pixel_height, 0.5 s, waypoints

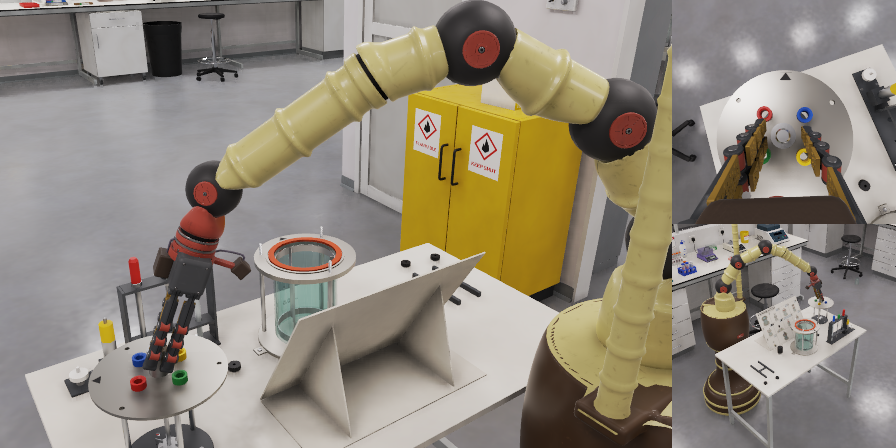R -274 589 828, -36 93 -12, -31 1 95, 48. Base. Camera 810, 0 41 91, 100 -1 0

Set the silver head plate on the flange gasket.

R159348220500500500453 B500500500
